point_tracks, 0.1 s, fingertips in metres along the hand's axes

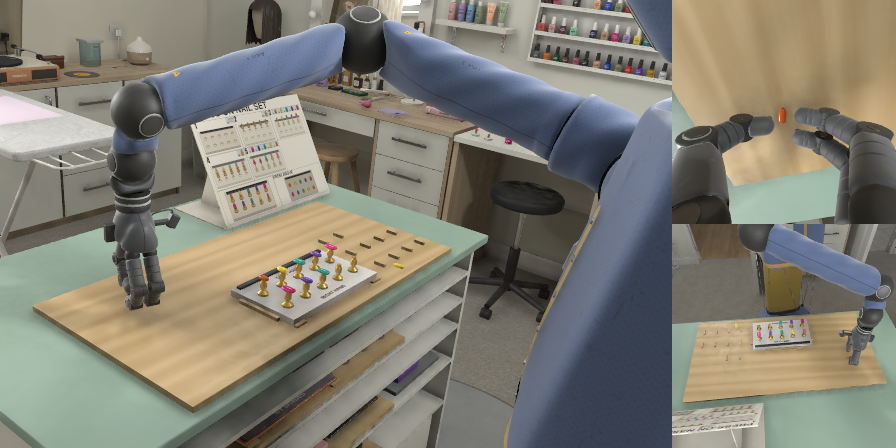R -367 135 1203, -10 92 37, 57 36 -74, 22, tips 0 -23 159, 15 22 160, -15 22 160. Base. Camera 1443, 9 -92 -37
0: (132.7, 236.8, 1.158)
1: (130.0, 291.9, 1.219)
2: (137.9, 302.2, 1.187)
3 thumb: (0.000, -0.023, 0.159)
4 index: (0.015, 0.022, 0.160)
5 middle: (-0.015, 0.022, 0.160)
base: (0.000, 0.000, 0.000)

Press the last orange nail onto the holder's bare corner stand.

0: (133.4, 236.6, 1.159)
1: (130.6, 291.6, 1.220)
2: (138.6, 301.9, 1.188)
4 index: (0.015, 0.021, 0.161)
